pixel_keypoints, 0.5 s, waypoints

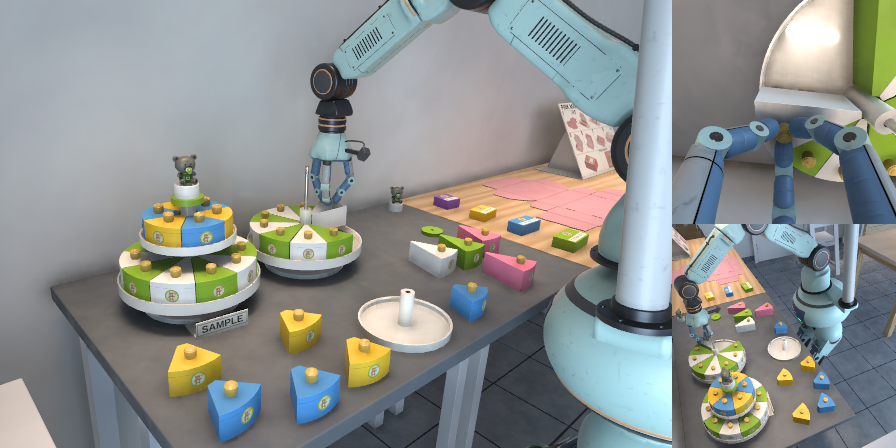R -15 -57 1130, -4 94 34, -95 7 -32, 12, tips 0 -14 146, 12 7 145, -12 7 146. Base. Camera 455, 5 -94 -34

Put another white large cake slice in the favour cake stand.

R493391503497471502486471504t500499500i501501500m499501500 B500500500
